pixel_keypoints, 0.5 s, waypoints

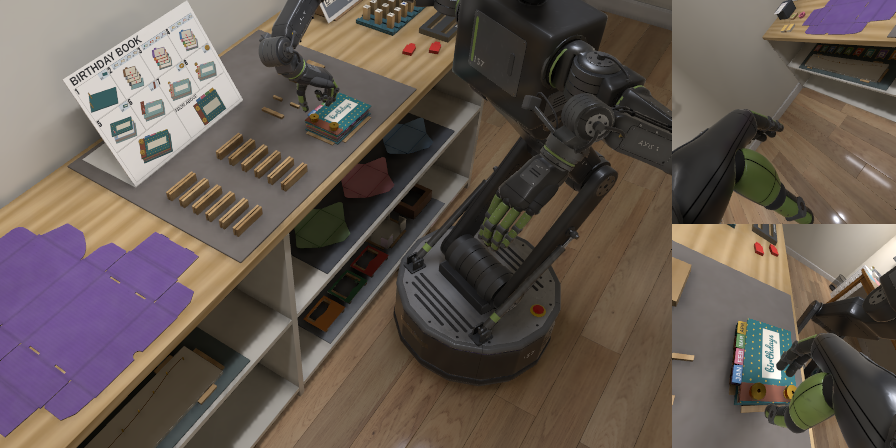R -51 -310 1791, 1 69 73, 87 -36 33, 44, tips 15 17 125, 24 77 125, 6 76 126, -10 40 66, -21 39 60. L 307 -3 1221, 1 68 73, 84 -40 36, 96, tips 15 12 123, 21 -106 124, 4 -106 125, -13 -107 122, -28 -104 102. Base. Camera 1990, -2 -69 -73

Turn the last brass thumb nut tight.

R496239447485312445506293453t500500500i500500500m500500500r500500500l500500500 L685422500697478500647517500 B500500500
